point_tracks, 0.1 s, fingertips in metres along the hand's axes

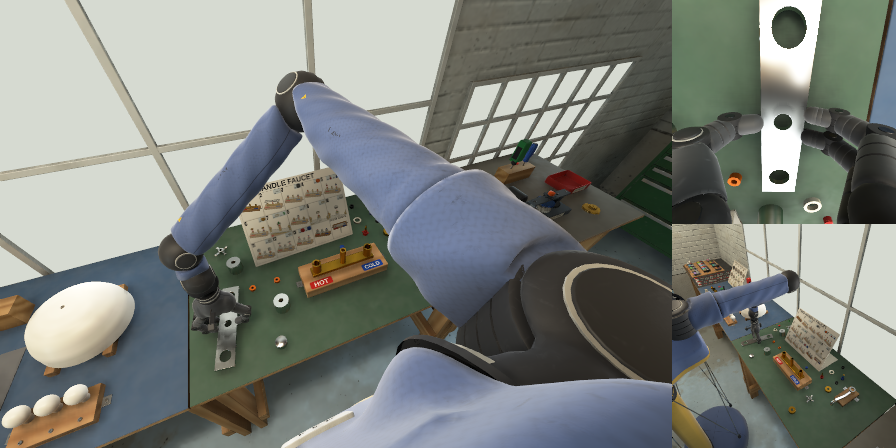R -350 321 826, -3 71 71, -98 14 -17, 46, tips 0 -36 161, 15 32 161, -15 32 160. Base. Camera 830, 0 -70 -71
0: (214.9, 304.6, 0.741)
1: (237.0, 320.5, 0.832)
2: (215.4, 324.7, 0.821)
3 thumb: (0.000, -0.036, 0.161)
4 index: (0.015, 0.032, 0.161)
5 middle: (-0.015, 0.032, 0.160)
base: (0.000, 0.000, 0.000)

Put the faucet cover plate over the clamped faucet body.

0: (213.8, 302.5, 0.733)
1: (233.9, 319.3, 0.823)
2: (216.9, 322.5, 0.814)
3 thumb: (0.000, -0.027, 0.157)
4 index: (0.015, 0.026, 0.158)
5 middle: (-0.015, 0.025, 0.158)
